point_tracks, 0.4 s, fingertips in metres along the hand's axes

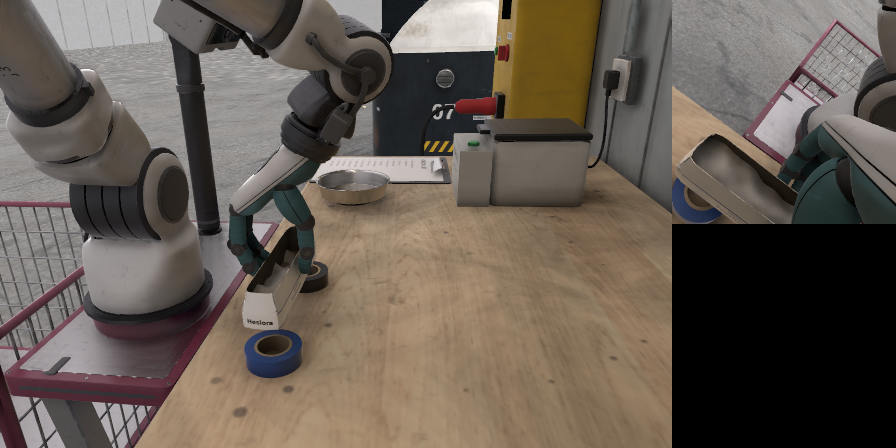R -65 47 589, 17 92 35, -98 12 16, 36, tips 15 19 125, 21 70 125, 4 70 125, -13 67 122. Camera 341, -4 -93 -37
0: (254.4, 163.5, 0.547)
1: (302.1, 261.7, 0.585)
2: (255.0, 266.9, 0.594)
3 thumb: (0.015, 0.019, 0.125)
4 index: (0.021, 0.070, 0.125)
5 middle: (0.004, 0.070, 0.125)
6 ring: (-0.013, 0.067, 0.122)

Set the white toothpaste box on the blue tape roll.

0: (239.9, 204.9, 0.505)
1: (285.6, 308.9, 0.543)
2: (248.2, 312.5, 0.550)
3 thumb: (0.015, 0.030, 0.123)
4 index: (0.021, 0.065, 0.124)
5 middle: (0.004, 0.067, 0.124)
6 ring: (-0.013, 0.064, 0.121)
